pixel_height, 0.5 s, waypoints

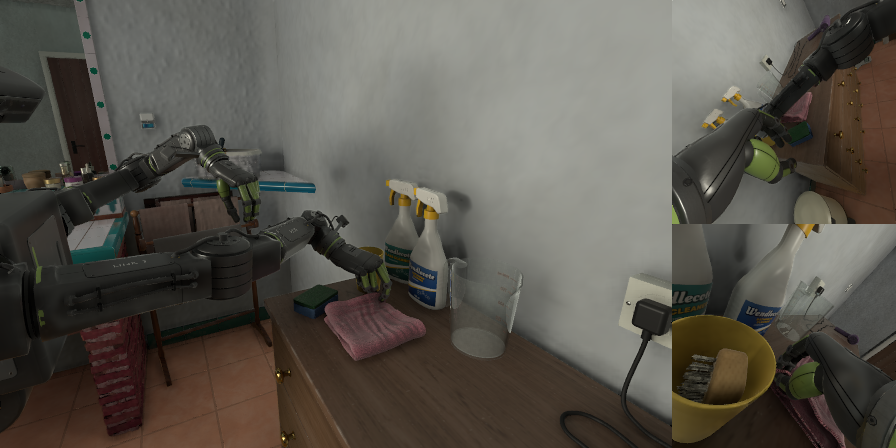R 89 391 722, 34 94 -10, 77 -33 -54, 1, tips 17 42 123, 24 58 126, 7 58 125, -10 43 56, -22 41 51. L -224 217 792, 16 98 -9, -86 18 48, 24, tips 15 -27 124, 24 -66 125, 6 -66 125, -10 -40 66, -22 -39 60. Camera 427, -1 29 96, 100 2 0

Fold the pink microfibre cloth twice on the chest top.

R376292039500500500519t498486502i500507499m500507501r500498508l501498507 L241215209500500500501t500500500i500500500m500500500r500500500l500500500
